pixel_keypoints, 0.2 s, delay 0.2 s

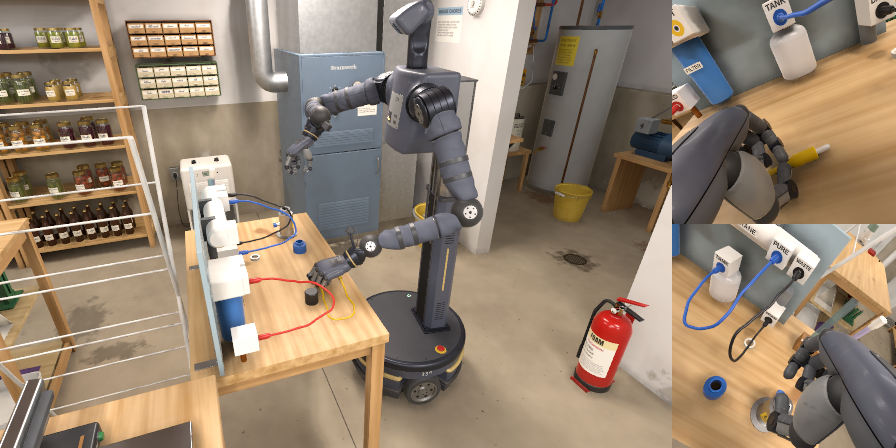R -131 -179 1458, 7 94 33, -91 19 -36, 8, tips 18 30 106, 18 64 108, 6 43 74, -10 41 66, -21 40 60. L -64 197 1308, -41 76 51, 84 10 54, 0, tips 18 -37 105, 19 -53 108, 6 -43 72, -10 -40 65, -21 -39 58. Base. Camera 766, -1 -89 -45

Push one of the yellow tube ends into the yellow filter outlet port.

R460376500468424501458426498t500500500i500500500m500500499r500500499l500500500 L495529473483567481475567476t500497499i500503498m500499498r500500499l500499499 B500500500
